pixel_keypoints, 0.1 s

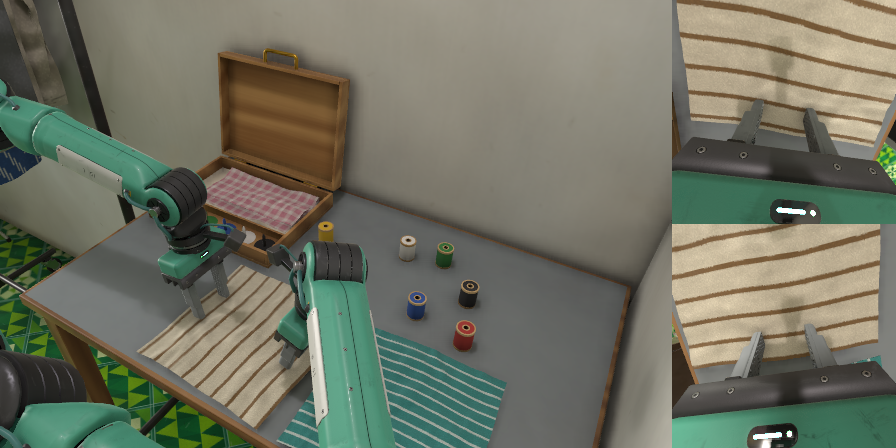R -59 194 817, -26 65 71, 55 -51 67, 50. L -217 132 901, 12 84 54, -55 51 -67, 50. Base. Camera 676, 0 -79 -61

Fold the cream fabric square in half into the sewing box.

R479626505448709504475665504 L356532505 B500500500
